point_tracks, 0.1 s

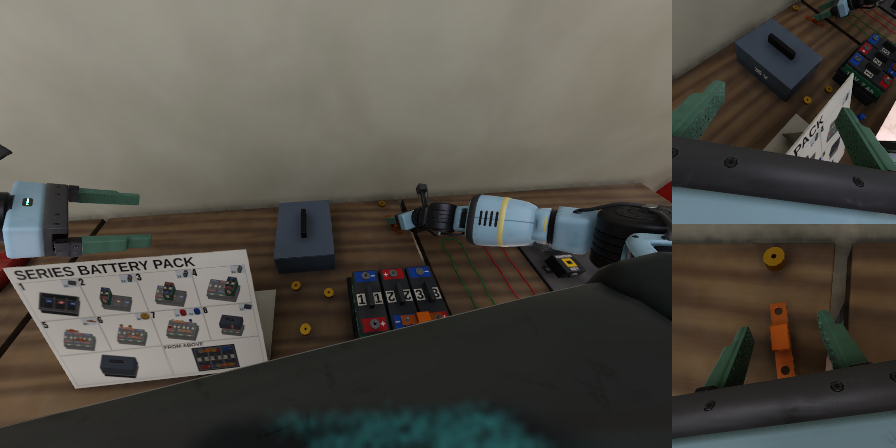R 218 -23 780, -27 -4 96, 92 -29 25, 64. L -340 -10 380, 64 -1 77, 62 60 -51, 110. Base. Camera 614, 0 -66 -75
0: (419.2, 216.5, 0.665)
1: (387.1, 219.8, 0.770)
2: (407.7, 212.8, 0.791)
10: (10.4, 216.2, 0.288)
11: (141.2, 241.9, 0.346)
12: (128.9, 196.8, 0.413)
base: (0.000, 0.000, 0.000)

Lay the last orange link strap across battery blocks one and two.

0: (417.8, 217.4, 0.664)
1: (386.1, 220.2, 0.770)
2: (407.0, 213.6, 0.790)
10: (10.4, 216.3, 0.288)
11: (141.1, 242.0, 0.346)
12: (128.9, 196.9, 0.413)
